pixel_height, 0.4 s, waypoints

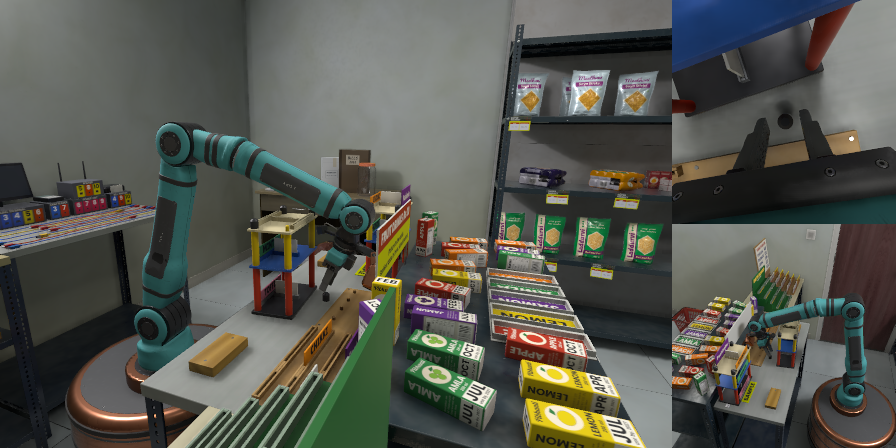R -21 414 973, -37 92 14, 36 0 93, 37. Base. Camera 458, 0 24 97, 100 -1 0

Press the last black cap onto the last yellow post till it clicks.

R326283043499500500500 B500500500
